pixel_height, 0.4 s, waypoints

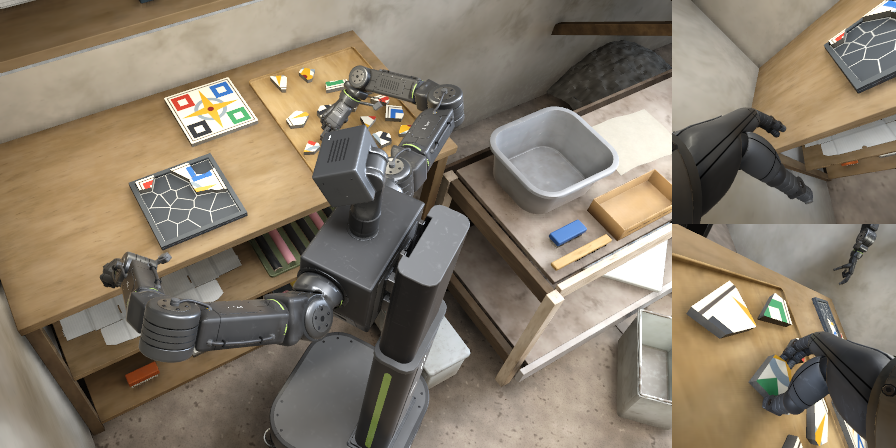R 73 1470 1427, -21 96 15, -58 0 -81, 46, tips 13 9 104, 20 69 105, 5 67 105, -8 34 53, -17 33 48. L -415 1381 823, 0 100 1, 78 0 -63, 79, tips 13 7 104, 20 -85 106, 5 -85 105, -8 -34 55, -18 -33 50. Base. Camera 1492, 5 80 59, 100 -6 0

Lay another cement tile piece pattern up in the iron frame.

R331132027500500500485t500516498i500492499m500491498r500500497l501500498 L126283111500500500499t500501500i500501500m500500500r500500500l499500499
